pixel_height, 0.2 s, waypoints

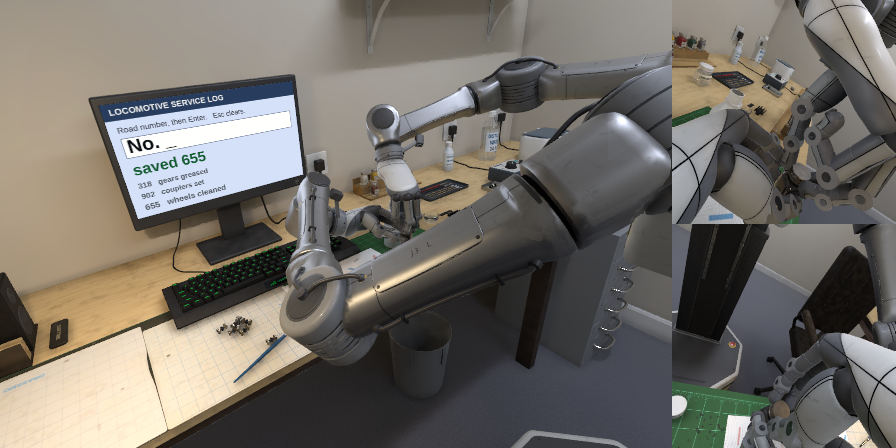R 131 369 728, 1 100 1, 18 1 -98, 14, tips 16 32 134, 27 62 135, 7 64 134, -11 47 60. L 127 396 733, 84 42 -35, -39 0 -92, 19, tips 15 -32 134, 26 -67 136, 7 -67 136, -11 -47 60. Camera 505, -3 44 90, 100 8 0

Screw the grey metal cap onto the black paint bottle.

R405224135499531502486t502533487i495483493m498487494r500499500 L403234110500497500485t496474491i498512496m499512495r500501500
